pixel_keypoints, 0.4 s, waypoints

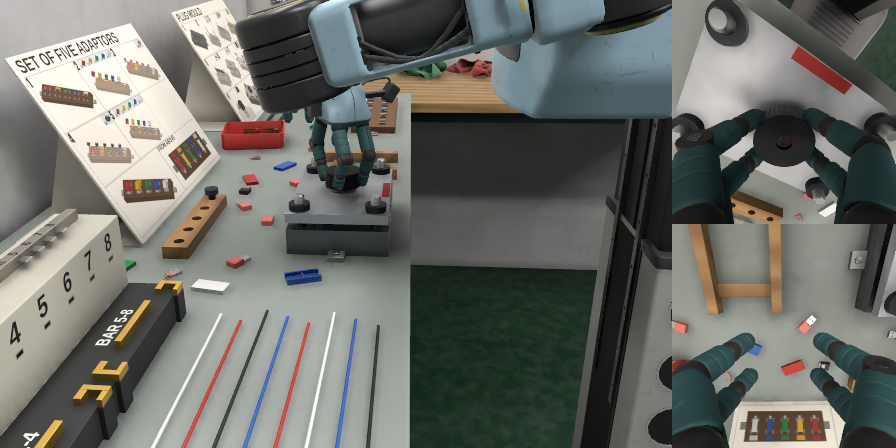R -60 -200 1164, 2 92 38, -10 38 -92, 50, tips 19 -33 131, 19 33 131, -19 33 131, -19 -33 131. L 9 -72 969, 2 92 38, 43 34 -83, 32, tips 20 24 130, 19 -25 130, -19 -23 130, -19 24 130. Base. Camera 392, -2 -92 -39

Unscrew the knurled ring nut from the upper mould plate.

R463224500468322502462336498t500500500i500501500m500500500r500499500 L505303501519426522494425480t499478491i500538480m500537481r500463481 B500501500
